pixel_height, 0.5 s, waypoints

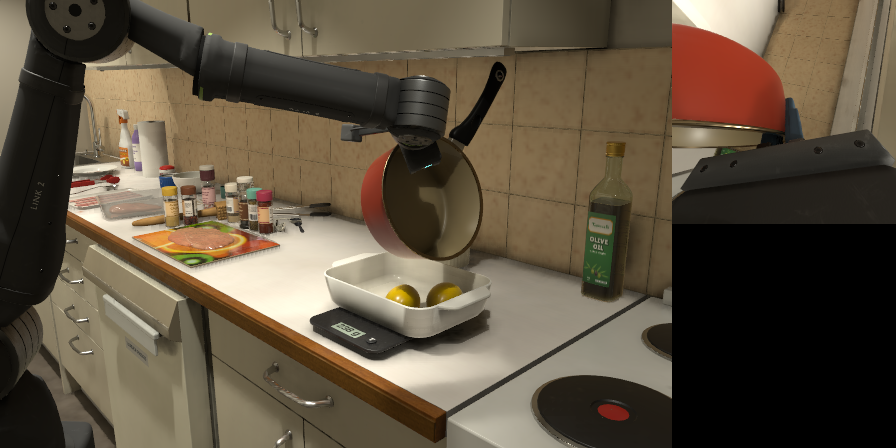R 117 124 968, 6 32 95, -32 -89 32, 6. Camera 430, -1 26 97, 100 2 0

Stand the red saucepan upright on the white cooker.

R464185252444516466494
